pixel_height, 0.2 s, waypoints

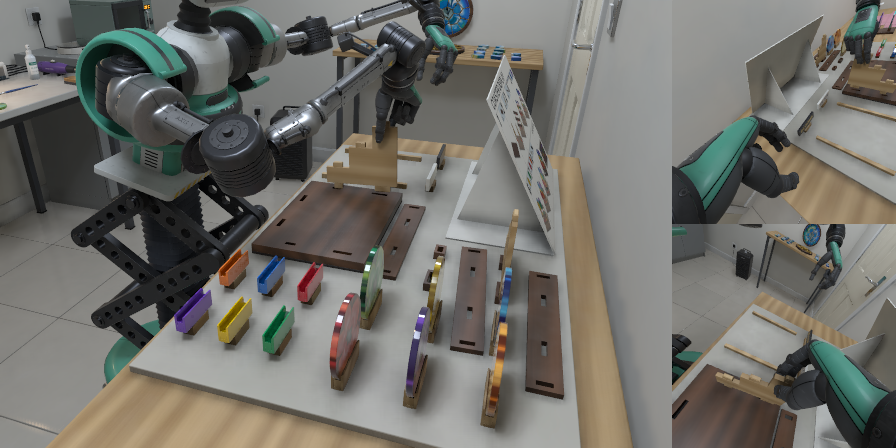R 92 339 1044, -21 98 5, 36 3 93, 3, tips 14 37 125, 24 54 126, 6 56 125, -10 43 56, -22 42 51. L 242 312 1436, -30 92 -23, -60 0 80, 40, tips 15 -19 125, 23 -74 125, 6 -74 125, -10 -40 66, -22 -39 59. Base. Camera 501, 0 46 89, 100 -1 0

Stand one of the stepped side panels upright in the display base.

R380134160503500504497t503520492i497489496m499491496r500499500l501500500 L427076189500500500501t500500500i500500500m500500500r500500500l500500500 B500500500
